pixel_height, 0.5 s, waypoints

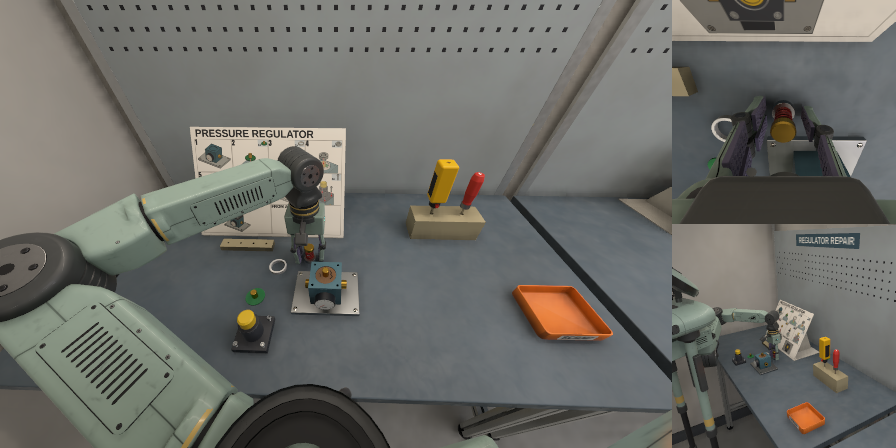R -68 460 394, 0 100 0, 100 0 -3, 46. Base. Camera 484, 0 67 74, 100 0 0

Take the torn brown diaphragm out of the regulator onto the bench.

R308236095500500500484 B500500500
